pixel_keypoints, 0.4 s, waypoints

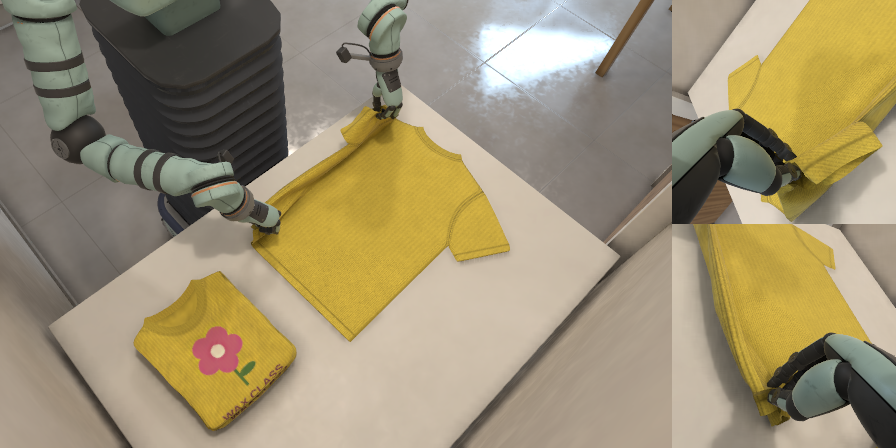R -151 0 1075, -23 28 93, 95 28 15, 0, tips 12 36 103, 19 45 104, 3 45 104. L 90 -241 1145, -23 27 93, -58 -81 9, 0, tips 13 -36 103, 17 -47 105, 3 -43 103. Base. Camera 996, 4 -49 -87

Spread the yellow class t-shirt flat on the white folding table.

R441486494425505494435509495t504524487i497482491m501493497 L580312489553343490559355491t504475486i500519491m501506497 B500500500
